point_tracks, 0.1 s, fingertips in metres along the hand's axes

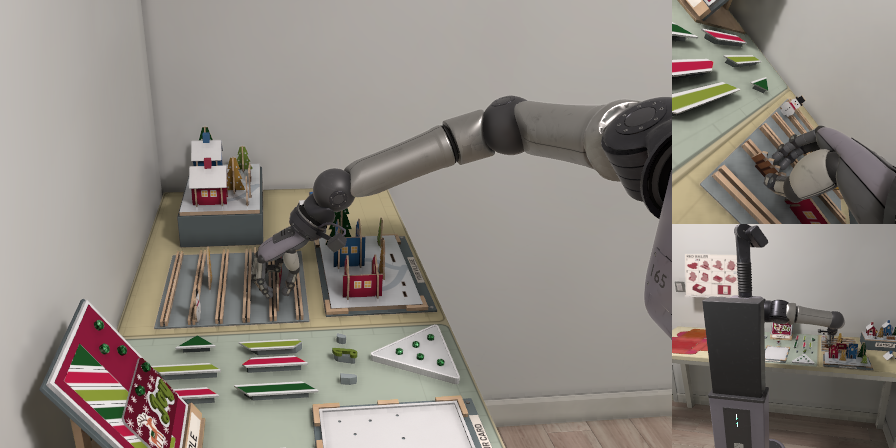R -100 112 1120, -1 90 43, -100 3 -8, 15, tips 13 25 104, 20 53 105, 5 53 105, -9 34 56. Base. Camera 614, 1 -90 -43
0: (274.3, 225.2, 1.069)
1: (286.4, 288.6, 1.122)
2: (265.9, 289.3, 1.119)
3 thumb: (0.013, 0.025, 0.104)
4 index: (0.020, 0.053, 0.105)
5 middle: (0.005, 0.053, 0.105)
6 ring: (-0.009, 0.034, 0.056)
base: (0.000, 0.000, 0.000)

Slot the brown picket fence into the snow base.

0: (274.5, 225.2, 1.069)
1: (284.9, 288.6, 1.122)
2: (267.7, 289.2, 1.119)
3 thumb: (0.013, 0.029, 0.104)
4 index: (0.020, 0.049, 0.105)
5 middle: (0.005, 0.049, 0.105)
